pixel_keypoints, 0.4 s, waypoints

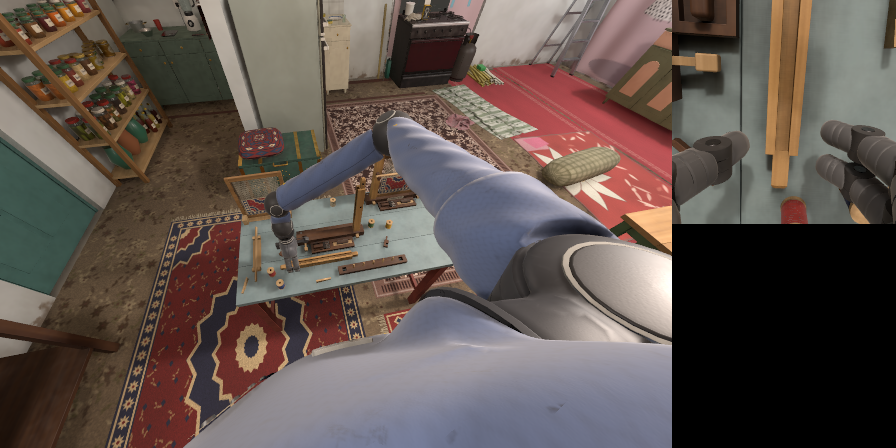R -196 165 1030, 0 59 80, 20 79 -58, 56, tips 0 -40 177, 15 39 178, -15 38 178. Base. Head -23 53. Camera 997, 0 -59 -81

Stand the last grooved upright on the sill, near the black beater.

R454540541458547536459569538t500500500i500500500m500501500 B500500500 E500500
